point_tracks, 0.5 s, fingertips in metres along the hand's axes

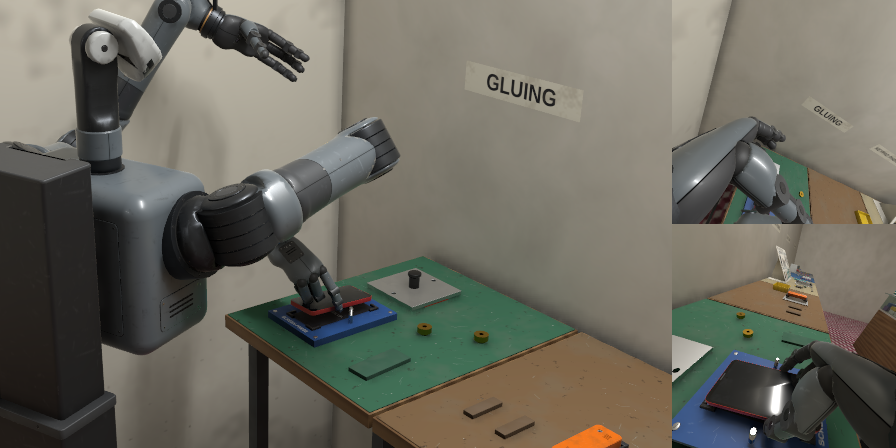R -27 142 1897, 30 79 52, 52 32 -79, 43, tips 16 8 124, 27 89 125, 6 45 64, -14 42 56. L -102 -314 1880, 67 60 -44, -55 0 -84, 96, tips 17 13 122, 29 -106 123, 6 -107 125, -18 -107 121. Camera 866, 3 -93 -36
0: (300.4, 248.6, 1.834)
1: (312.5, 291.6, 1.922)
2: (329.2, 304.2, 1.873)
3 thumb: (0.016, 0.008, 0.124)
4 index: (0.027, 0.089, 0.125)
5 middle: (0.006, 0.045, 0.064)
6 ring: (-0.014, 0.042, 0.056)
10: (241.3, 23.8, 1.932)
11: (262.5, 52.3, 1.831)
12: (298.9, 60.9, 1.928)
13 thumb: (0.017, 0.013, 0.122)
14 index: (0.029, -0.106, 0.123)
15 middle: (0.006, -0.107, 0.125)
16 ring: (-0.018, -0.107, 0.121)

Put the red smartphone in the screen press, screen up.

0: (301.1, 252.1, 1.834)
1: (315.0, 296.1, 1.916)
2: (327.5, 305.9, 1.879)
3 thumb: (0.022, 0.041, 0.119)
4 index: (0.024, 0.056, 0.120)
6 ring: (-0.013, 0.042, 0.056)
10: (241.2, 23.5, 1.930)
11: (262.3, 52.1, 1.829)
12: (298.9, 60.6, 1.926)
